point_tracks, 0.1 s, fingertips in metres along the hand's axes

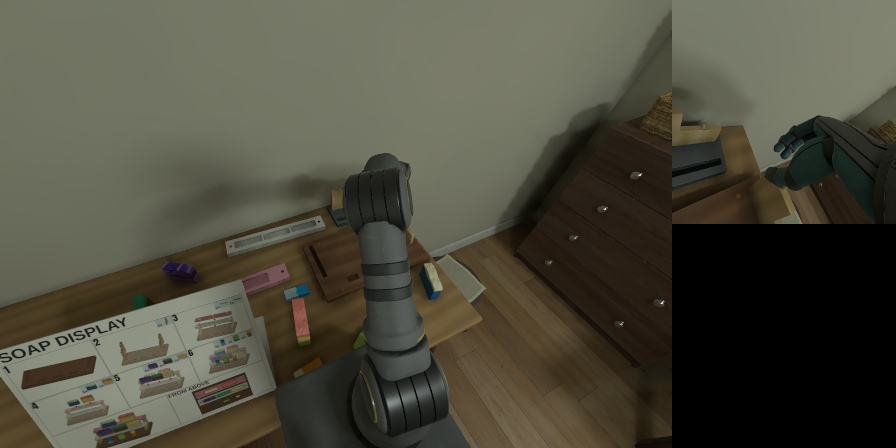R 170 -106 892, -9 52 85, 52 -70 49, 21, tips 13 23 104, 20 56 106, 6 57 106. Base. Camera 735, 0 -67 -74
0: (398.8, 163.8, 0.790)
1: (385.3, 194.1, 0.882)
2: (390.7, 185.9, 0.902)
3 thumb: (0.013, 0.023, 0.104)
4 index: (0.020, 0.056, 0.106)
5 middle: (0.006, 0.057, 0.106)
base: (0.000, 0.000, 0.000)

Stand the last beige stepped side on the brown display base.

0: (386.7, 160.1, 0.803)
1: (376.3, 191.1, 0.894)
2: (379.4, 182.0, 0.915)
5 middle: (0.006, 0.056, 0.106)
